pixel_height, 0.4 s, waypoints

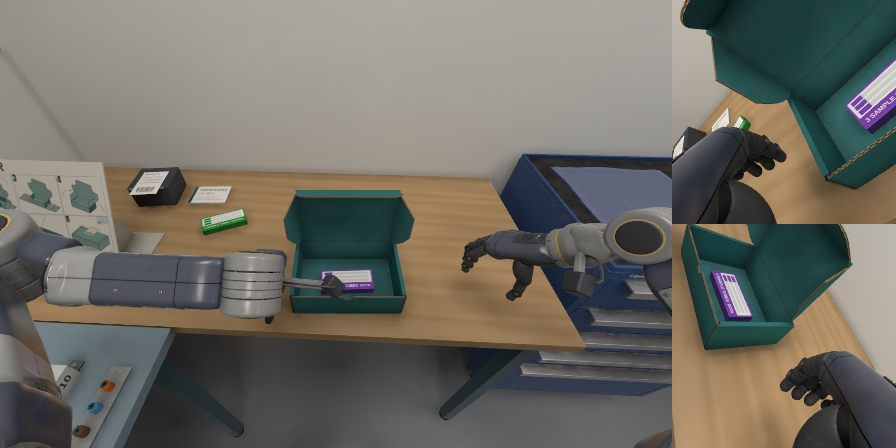R 297 456 310, -1 100 0, -67 -1 74, 73, tips 15 3 125, 21 91 125, 4 91 126, -12 91 122, -27 89 109. L -124 475 294, -19 98 1, 4 1 -100, 89, tips 15 5 125, 21 -99 126, 4 -99 125, -13 -99 122, -28 -98 106. Base. Camera 586, 0 70 71, 100 0 0

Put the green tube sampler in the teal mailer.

R488278131500500500501t501499500i500501500m500500500r500500500l499503498 L233288106500493497500t500500499i500500500m500500500r500500500l500499499 B500500500
